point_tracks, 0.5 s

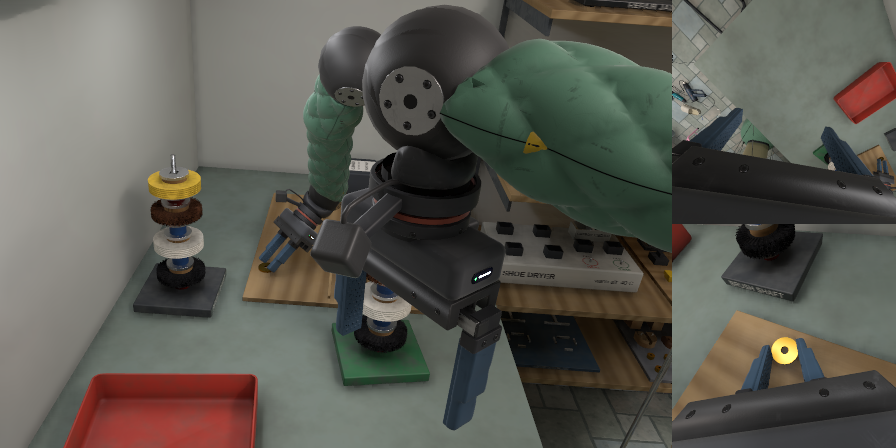R -153 86 1386, -65 76 -1, -52 -44 73, 34. L 48 101 453, -6 88 48, -61 -41 68, 110. Base. Camera 777, 6 -88 -48
0: (302.2, 220.7, 1.387)
1: (273.6, 266.3, 1.366)
2: (263.2, 255.0, 1.405)
10: (418.5, 217.0, 0.395)
11: (344.9, 313.8, 0.497)
12: (463.9, 412.2, 0.408)
base: (0.000, 0.000, 0.000)

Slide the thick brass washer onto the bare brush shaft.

0: (303.0, 201.7, 1.363)
1: (270.5, 244.3, 1.354)
2: (266.6, 240.3, 1.369)
10: (419.3, 216.8, 0.395)
11: (345.6, 313.8, 0.496)
12: (464.9, 412.2, 0.408)
